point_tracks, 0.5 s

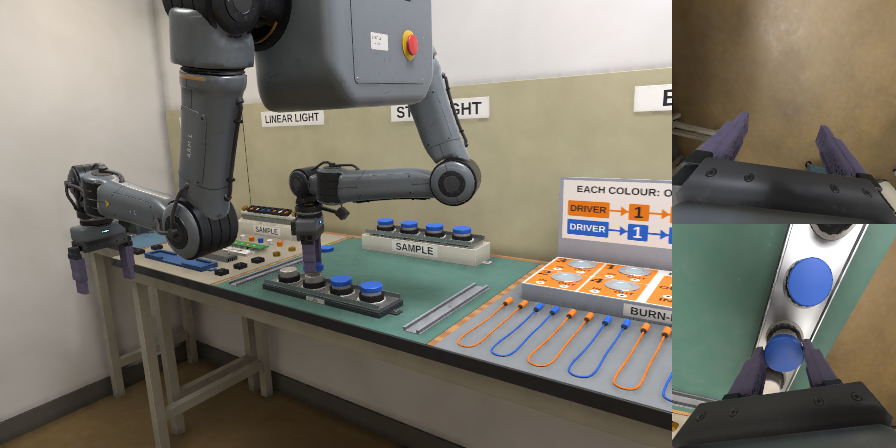R -57 101 1318, 6 98 21, -18 22 -96, 51. L -481 118 1104, 6 98 21, -58 21 -79, 94. Base. Camera 450, -6 -98 -21
0: (308.7, 216.4, 1.293)
1: (315.3, 259.4, 1.352)
2: (308.9, 267.6, 1.284)
10: (96.5, 223.2, 1.078)
11: (79.3, 287.4, 1.059)
12: (129.6, 271.5, 1.148)
base: (0.000, 0.000, 0.000)

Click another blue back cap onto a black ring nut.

0: (309.0, 223.2, 1.295)
1: (315.0, 266.4, 1.348)
2: (309.7, 273.5, 1.292)
10: (96.4, 223.2, 1.078)
11: (79.2, 287.4, 1.059)
12: (129.6, 271.5, 1.148)
